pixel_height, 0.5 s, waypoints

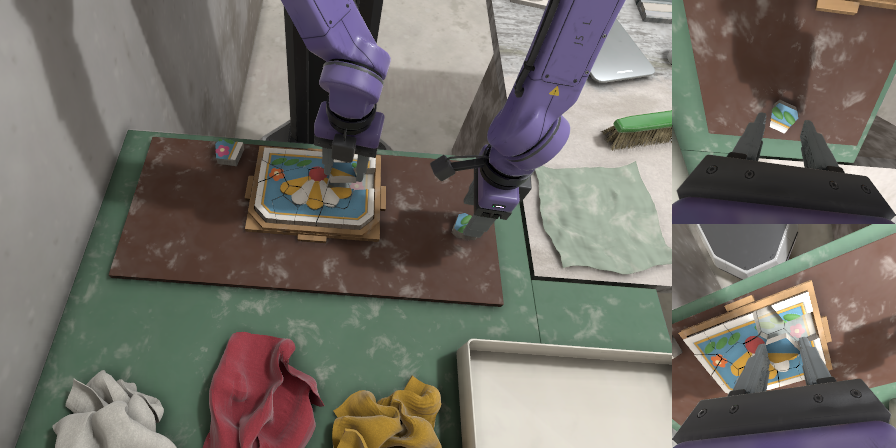R 45 625 443, 1 100 0, 97 -1 -22, 43. L 257 640 368, 0 100 0, 14 0 99, 50. Camera 704, 4 88 47, 100 -5 0

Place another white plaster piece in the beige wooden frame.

R342174060500500500491 L469220041500500500500
